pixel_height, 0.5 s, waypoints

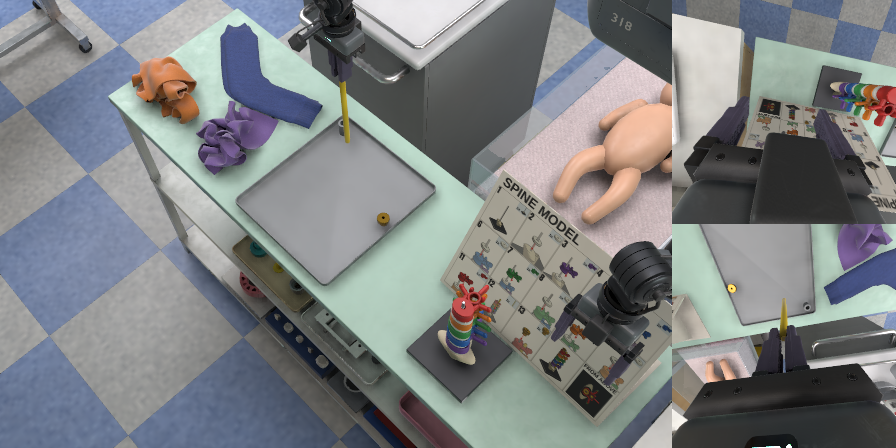R -69 1184 1070, -1 100 -1, -67 0 74, 11. L 319 1212 474, -21 96 -20, -68 0 73, 94. Base. Camera 1504, -6 85 52, 100 7 0

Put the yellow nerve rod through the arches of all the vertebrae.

R367117398500500500495 L585353292 B500500500
